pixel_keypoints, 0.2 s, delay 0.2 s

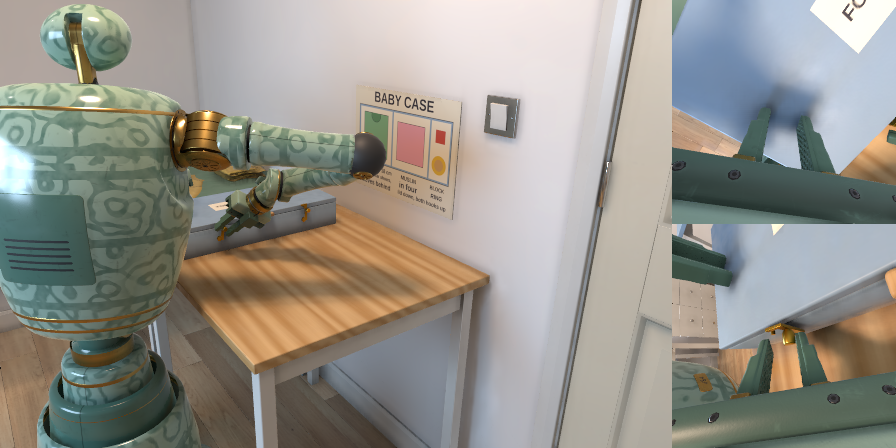R -291 12 1412, -73 51 46, 67 37 64, 26. L -425 -35 1466, 10 90 43, 83 17 -53, 31. Base. Camera 592, 0 -93 -36

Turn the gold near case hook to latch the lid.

R416470496379502499391509495 L333421503349484504338481501 B500500500
